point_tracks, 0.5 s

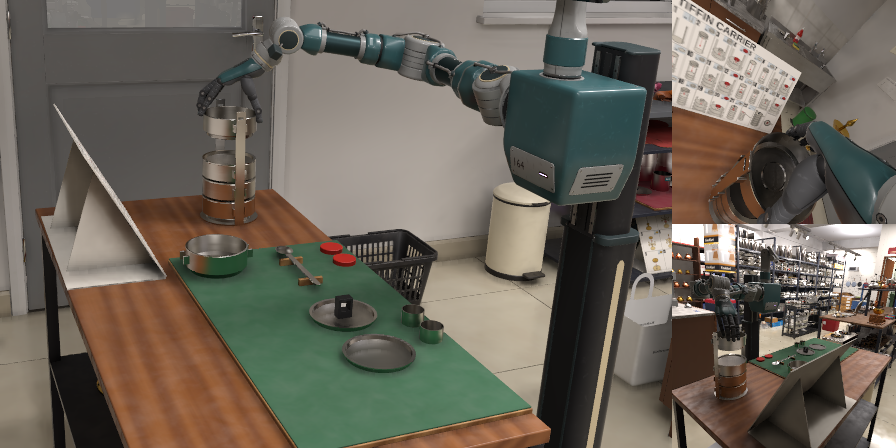R -242 -248 2068, -14 94 31, -99 -12 -8, 96, tips 15 -19 120, 21 113 121, 4 114 122, -13 111 120, -28 101 104. Base. Camera 737, 5 -94 -34
0: (234.7, 62.3, 2.031)
1: (254.4, 117.9, 2.072)
2: (203.7, 111.2, 2.063)
3: (0.015, -0.019, 0.120)
4: (0.021, 0.113, 0.121)
5: (0.004, 0.114, 0.122)
6: (-0.013, 0.111, 0.120)
7: (-0.028, 0.101, 0.104)
base: (0.000, 0.000, 0.000)

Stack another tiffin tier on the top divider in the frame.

0: (233.9, 87.0, 2.049)
1: (253.4, 141.7, 2.090)
2: (203.2, 135.1, 2.081)
3: (0.012, 0.007, 0.125)
4: (0.018, 0.091, 0.128)
5: (0.005, 0.104, 0.124)
6: (-0.010, 0.096, 0.124)
7: (-0.028, 0.102, 0.104)
